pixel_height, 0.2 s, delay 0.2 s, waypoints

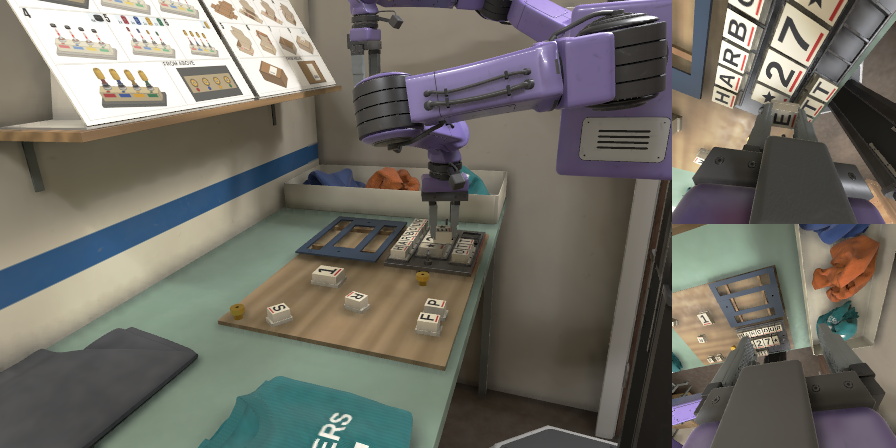R 78 53 1259, 0 100 0, 44 0 90, 94. L 216 365 960, 0 100 0, 99 0 -13, 33. Base. Camera 452, -2 33 94, 100 5 0

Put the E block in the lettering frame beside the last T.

R366079399500500500500 L467222080501531500491 B500500500
